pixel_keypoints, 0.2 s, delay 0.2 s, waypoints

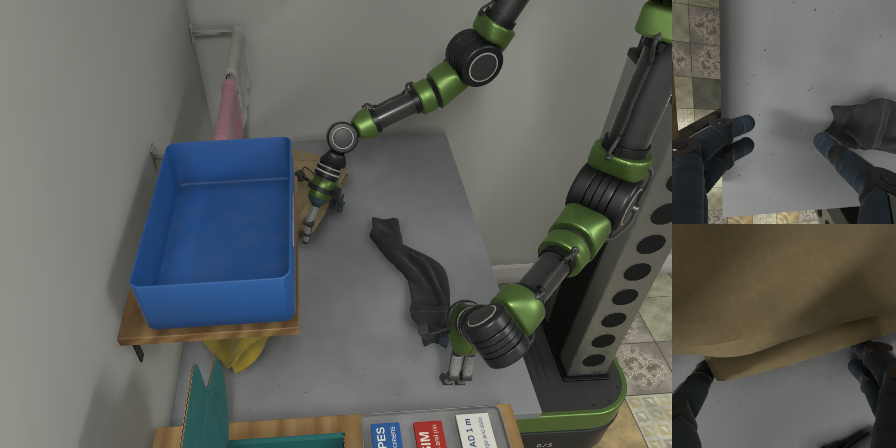R -35 -7 1442, -5 68 73, 53 -60 60, 122, tips 0 -71 145, 12 68 147, -12 68 147. L 208 250 1063, -12 63 77, -4 -78 63, 54, tips 0 36 146, 12 -35 147, -12 -35 146. Base. Camera 1001, -3 -73 -68

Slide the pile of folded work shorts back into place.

R487434511473511511497462510t500504501i500500500m500500500 L629651500607669502613728498i500500500m500499500 B500500500
